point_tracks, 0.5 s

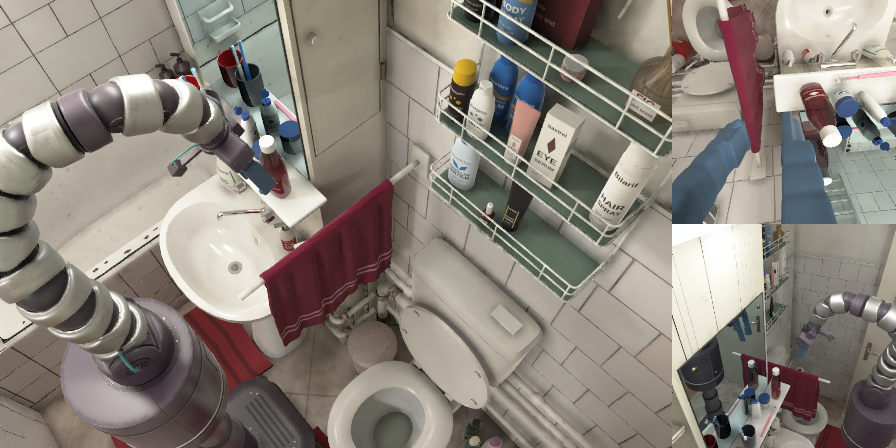R -179 -109 1244, 24 30 93, -73 -58 37, 43. Camera 1269, -7 -51 -86
0: (225.9, 147.4, 1.133)
1: (259.5, 179.4, 1.232)
2: (239.2, 162.9, 1.256)

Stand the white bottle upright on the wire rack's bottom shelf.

0: (202.4, 139.6, 1.231)
1: (241.2, 159.4, 1.332)
2: (221.1, 145.7, 1.354)
